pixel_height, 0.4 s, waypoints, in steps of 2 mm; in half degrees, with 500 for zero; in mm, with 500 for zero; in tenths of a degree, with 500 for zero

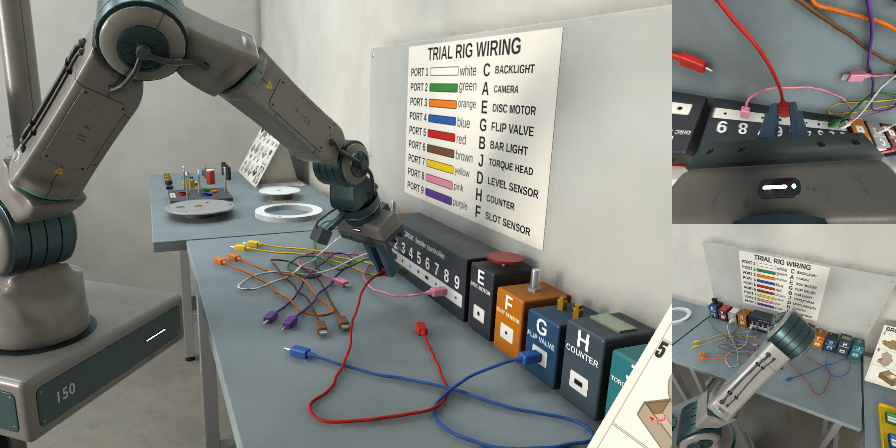R 89 316 967, 36 87 34, -67 -1 74, 15. Base. Camera 1237, 0 24 97, 100 0 0

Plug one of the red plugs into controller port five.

R388264453500543500485 B500500500
